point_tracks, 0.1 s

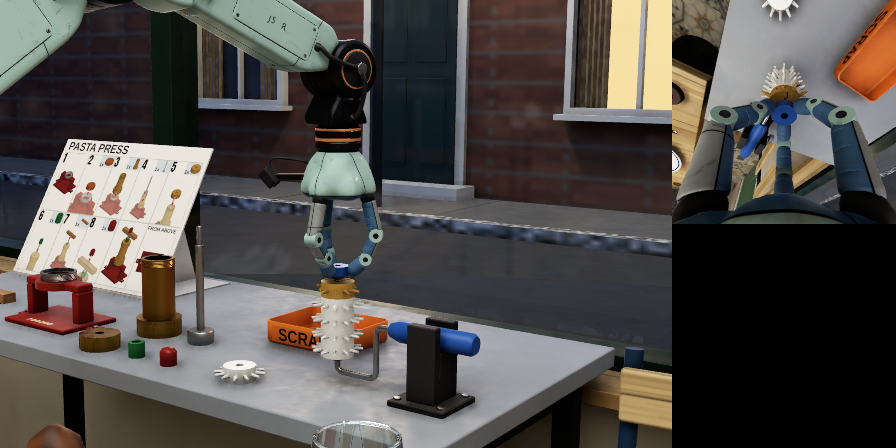R 3 53 1278, 0 99 16, 60 -13 79, 24, tips 0 -20 146, 18 10 146, -17 9 146. Base. Camera 403, 0 -99 -15
0: (337.1, 171.9, 1.259)
1: (327.0, 266.6, 1.261)
2: (347.0, 261.3, 1.295)
3: (0.000, -0.020, 0.146)
4: (0.018, 0.010, 0.146)
5: (-0.017, 0.009, 0.146)
base: (0.000, 0.000, 0.000)

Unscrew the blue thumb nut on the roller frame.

0: (336.4, 172.0, 1.259)
1: (334.7, 266.1, 1.264)
2: (337.6, 261.8, 1.292)
3: (0.000, -0.007, 0.140)
4: (0.003, -0.001, 0.138)
5: (-0.001, 0.002, 0.138)
